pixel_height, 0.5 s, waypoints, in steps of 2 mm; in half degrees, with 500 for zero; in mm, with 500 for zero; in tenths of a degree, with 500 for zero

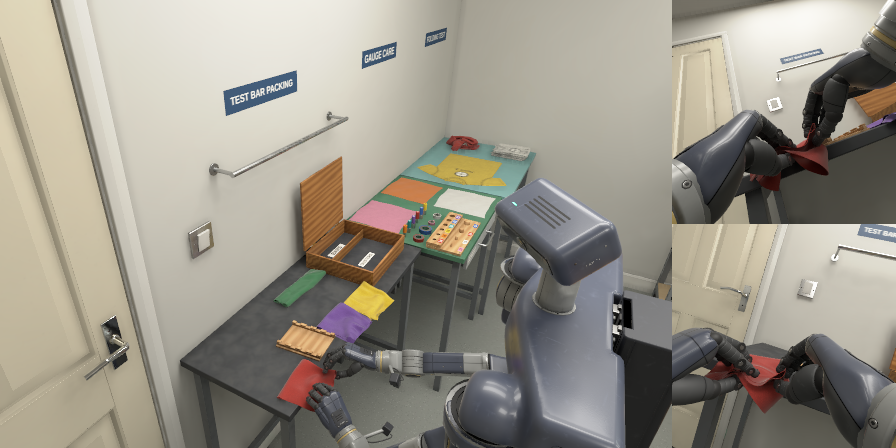R -6 1009 964, -78 62 -10, -61 -71 36, 8, tips 15 36 124, 21 59 125, 4 58 125, -12 58 122, -28 61 109. L -31 1021 913, -49 28 83, 27 95 -16, 0, tips 16 -37 125, 26 -49 126, 4 -52 127, -12 -47 122, -28 -49 109. Base. Camera 1831, 1 48 88, 100 -1 0

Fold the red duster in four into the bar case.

R327369414500500500517t500491500i500508500m500508500r500509500l500509500 L320388405500500500501t501475490i494513494m500509495r500500500l500500500 B500500500
